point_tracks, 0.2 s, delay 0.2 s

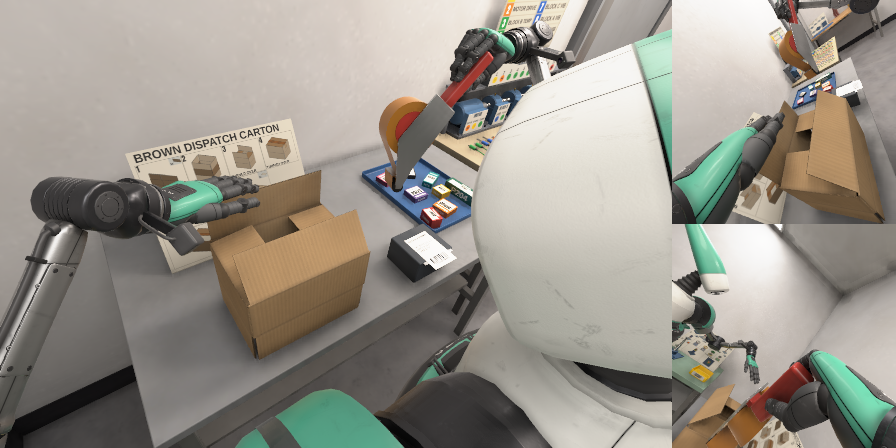R 241 -278 663, -69 72 10, -48 -35 -80, 13, tips 25 29 124, 20 60 125, 4 54 123, -10 43 56, -22 41 51. L -186 21 543, 2 58 81, -42 74 -52, 29, tips 55 -104 74, 27 -143 97, 5 -153 102, -18 -145 97, -40 -121 88. Base. Camera 692, 7 -74 -66
0: (505.8, 31.0, 0.651)
1: (461.4, 84.8, 0.676)
2: (458.2, 73.1, 0.650)
3: (0.025, 0.029, 0.124)
4: (0.020, 0.060, 0.125)
5: (0.004, 0.054, 0.123)
6: (-0.010, 0.043, 0.056)
7: (-0.022, 0.041, 0.051)
10: (189.9, 185.5, 0.446)
11: (208.2, 248.6, 0.530)
12: (226.9, 224.8, 0.556)
13: (0.055, -0.104, 0.074)
14: (0.027, -0.143, 0.097)
15: (0.005, -0.153, 0.102)
16: (-0.018, -0.145, 0.097)
17: (-0.040, -0.121, 0.088)
base: (0.000, 0.000, 0.000)

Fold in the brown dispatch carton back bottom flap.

0: (506.3, 30.0, 0.647)
1: (460.9, 81.7, 0.667)
2: (458.9, 74.1, 0.650)
3: (0.016, 0.070, 0.103)
4: (0.020, 0.037, 0.115)
5: (0.005, 0.044, 0.117)
10: (188.0, 186.6, 0.443)
11: (206.7, 249.6, 0.528)
12: (225.6, 225.7, 0.554)
13: (0.055, -0.104, 0.075)
16: (-0.018, -0.145, 0.098)
17: (-0.040, -0.123, 0.085)
